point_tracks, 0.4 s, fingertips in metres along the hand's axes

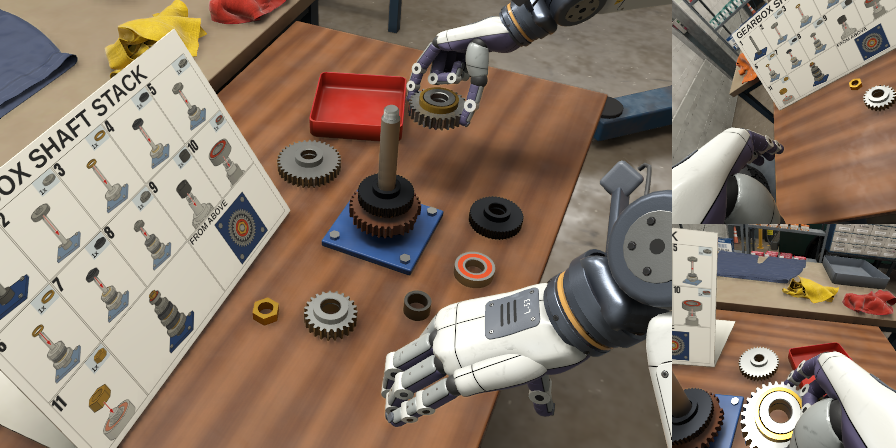R 142 -166 1001, -32 89 32, -76 -44 47, 49, tips 15 2 125, 16 89 126, 6 45 62, -10 43 56, -22 42 51. L 111 139 592, 0 73 69, 99 11 -11, 96, tips 15 12 123, 21 -106 124, 4 -106 125, -13 -107 122, -28 -104 102. Base. Camera 1435, 0 -73 -69
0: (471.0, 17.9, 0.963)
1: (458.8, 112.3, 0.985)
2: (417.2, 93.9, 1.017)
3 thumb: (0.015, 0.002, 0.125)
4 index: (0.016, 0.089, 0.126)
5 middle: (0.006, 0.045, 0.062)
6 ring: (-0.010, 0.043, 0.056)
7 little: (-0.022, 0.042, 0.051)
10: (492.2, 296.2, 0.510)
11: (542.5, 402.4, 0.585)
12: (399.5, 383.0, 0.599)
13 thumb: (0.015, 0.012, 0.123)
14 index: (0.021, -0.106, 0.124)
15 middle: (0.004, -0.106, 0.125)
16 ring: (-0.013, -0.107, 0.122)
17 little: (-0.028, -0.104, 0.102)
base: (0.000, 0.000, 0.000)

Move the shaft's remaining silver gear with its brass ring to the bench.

0: (468.1, 72.6, 1.036)
1: (452.2, 157.2, 1.061)
2: (422.0, 142.7, 1.086)
3 thumb: (0.021, 0.044, 0.118)
4 index: (0.018, 0.048, 0.118)
6 ring: (-0.011, 0.043, 0.056)
7 little: (-0.021, 0.041, 0.052)
10: (493.2, 296.4, 0.509)
11: (543.3, 402.7, 0.585)
12: (400.2, 383.2, 0.598)
